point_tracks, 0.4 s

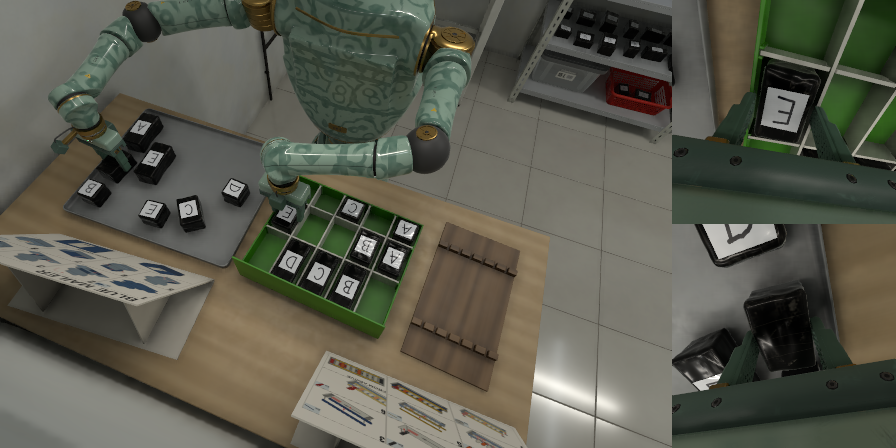R -597 -169 1031, -5 49 87, -91 -39 17, 56. L -122 -32 958, -4 49 87, 91 38 -17, 61. Base. Camera 880, 4 -49 -87
0: (92.6, 129.5, 0.927)
1: (126.3, 165.8, 1.024)
2: (103.8, 155.7, 1.037)
10: (283.1, 182.9, 0.854)
11: (301.1, 216.5, 0.951)
12: (272.7, 204.5, 0.965)
base: (0.000, 0.000, 0.000)

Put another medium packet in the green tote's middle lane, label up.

0: (83.9, 117.8, 0.892)
1: (119.3, 156.3, 0.990)
2: (97.1, 146.5, 1.002)
10: (284.0, 175.2, 0.825)
11: (300.5, 210.3, 0.925)
12: (271.2, 197.3, 0.935)
